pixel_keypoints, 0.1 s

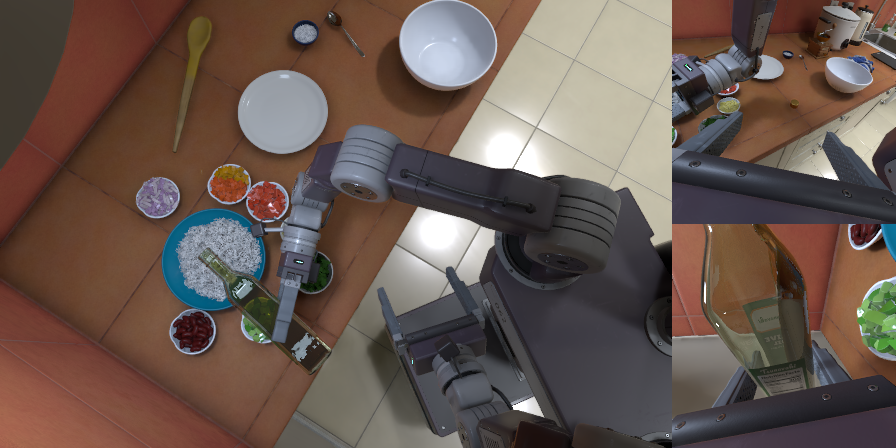R -104 194 987, -23 97 -11, -18 7 98, 62. L 136 105 922, -25 -65 72, 96 -28 7, 110. Camera 1144, 0 -24 -97

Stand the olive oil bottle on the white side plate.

R458563494444666505439655494 L608678500618574500542610500
